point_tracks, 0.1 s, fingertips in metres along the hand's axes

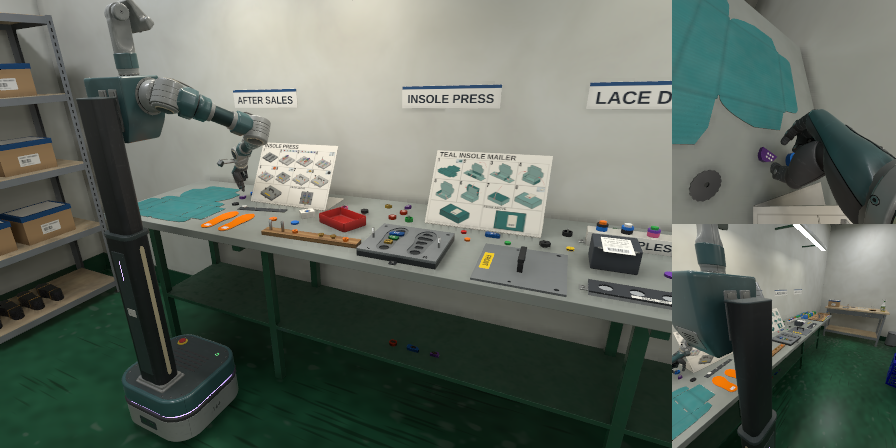R -473 -180 2072, 16 89 42, -51 -28 81, 19, tips 15 24 124, 15 71 125, 6 44 74, -10 40 66, -22 39 60. Base. Camera 603, -4 -93 -35
0: (234.0, 164.0, 2.022)
1: (241.6, 187.7, 2.056)
2: (239.1, 186.1, 2.087)
3 thumb: (0.015, 0.024, 0.124)
4 index: (0.015, 0.071, 0.125)
5 middle: (0.006, 0.044, 0.074)
6 ring: (-0.010, 0.040, 0.066)
7 little: (-0.022, 0.039, 0.060)
base: (0.000, 0.000, 0.000)

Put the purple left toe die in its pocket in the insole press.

0: (234.1, 164.7, 2.023)
1: (241.7, 188.4, 2.057)
2: (239.1, 186.8, 2.088)
4 index: (0.015, 0.070, 0.125)
6 ring: (-0.010, 0.040, 0.065)
7 little: (-0.021, 0.039, 0.059)
